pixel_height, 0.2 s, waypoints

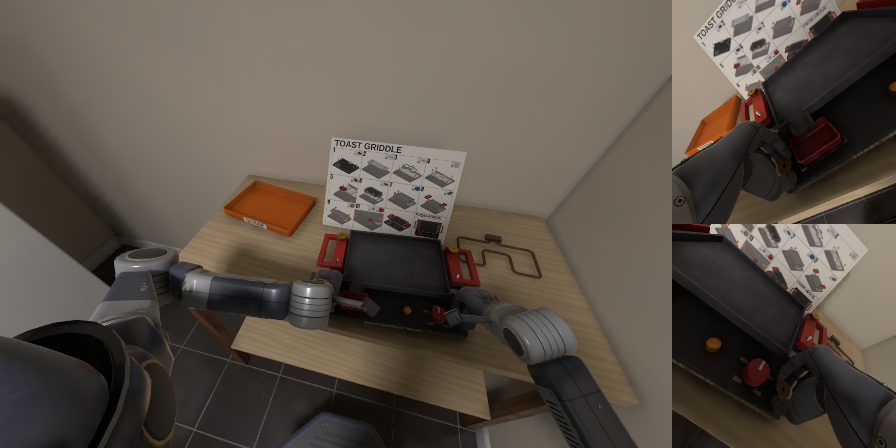R 301 579 250, 0 100 0, 16 0 99, 18, tips 15 31 124, 22 64 125, 4 65 125, -12 59 122, -28 61 109. L -10 579 296, 0 100 0, -16 0 -99, 19, tips 15 -30 124, 21 -63 125, 4 -65 126, -12 -59 122, -27 -62 110. Base. Camera 628, 0 71 70, 100 0 0

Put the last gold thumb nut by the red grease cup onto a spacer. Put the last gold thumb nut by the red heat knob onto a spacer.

R463313076500500500485t500507498i499494498m501495498r500500500l500500500 L331294076500500500485t500492498i500506498m500504499r500501500l500501500 B500500500
